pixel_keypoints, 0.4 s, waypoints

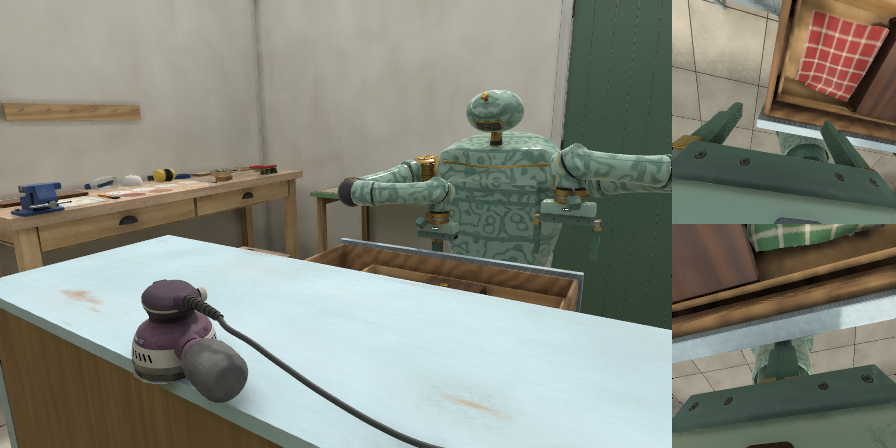R 305 111 1350, 3 97 23, -83 -10 54, 0. L 542 66 1066, 2 97 22, -83 -11 55, 110. Base. Camera 486, -2 -97 -22

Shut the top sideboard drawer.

R594500472598563464587560468 L730466500 B500500500
